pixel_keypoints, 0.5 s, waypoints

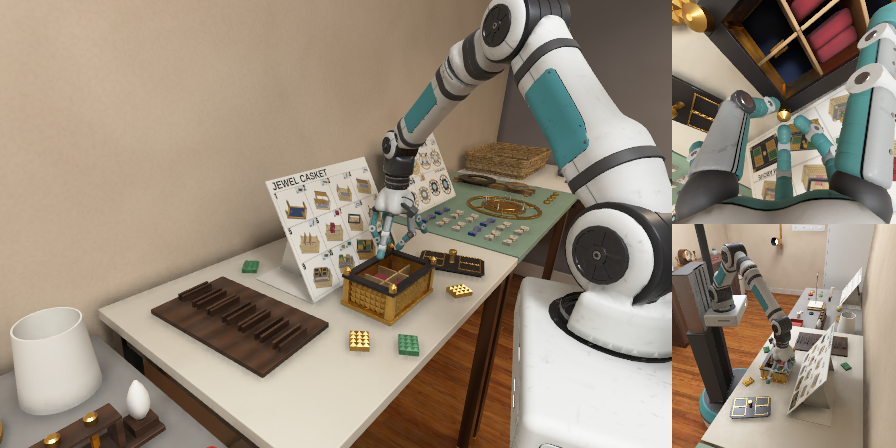R 142 48 1087, -4 94 35, -79 -25 57, 27, tips 0 -22 146, 109 -35 133, 12 17 147, -12 17 147, -111 -36 130. Base. Camera 518, 5 -94 -35

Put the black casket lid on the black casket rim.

R566445499570517495553508503t500496500i503499497m503503500r497503500l499499499 B500500500
